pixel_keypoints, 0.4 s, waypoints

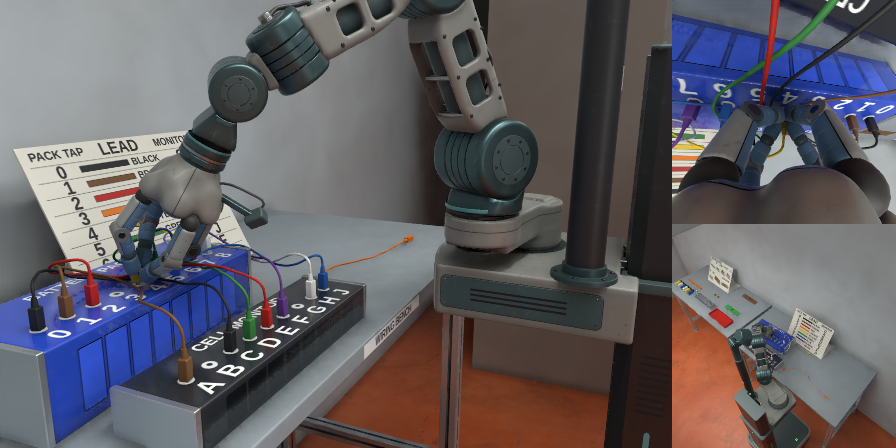R -246 56 781, -49 83 25, -72 -22 -66, 5, tips 0 -7 156, 9 0 157, 0 17 156, -17 0 156. Base. Camera 360, -1 -97 -23

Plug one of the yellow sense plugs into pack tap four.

R341450504320574500306572505t500520487i468500476m500471481r529500481 B500500500
